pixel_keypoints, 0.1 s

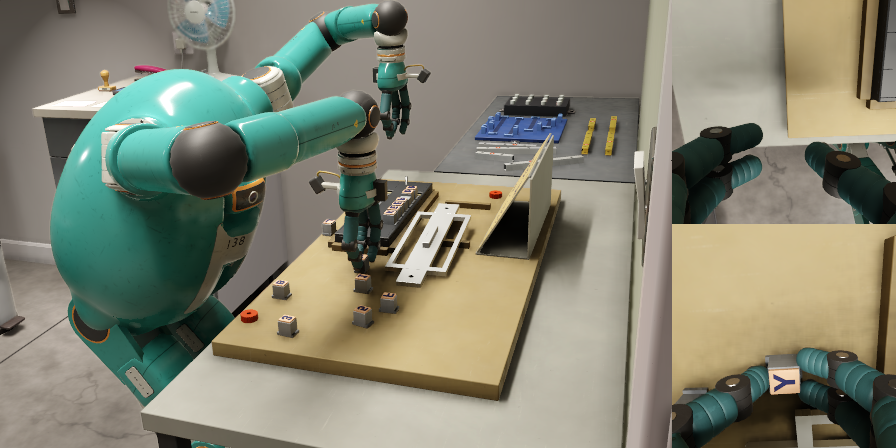R 41 52 1228, 5 93 38, 38 -37 85, 16, tips 0 -17 145, 12 16 146, -12 17 146. L 126 -207 1650, 6 94 35, -44 34 -83, 27, tips 0 22 145, 12 -22 146, -12 -22 146. Base. Camera 539, -6 -93 -36

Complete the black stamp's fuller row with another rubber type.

R521417495523526500526519490t500503499i500497499m500498499 L554275500551362498562354502t500500500i500500500m500500500 B500500500
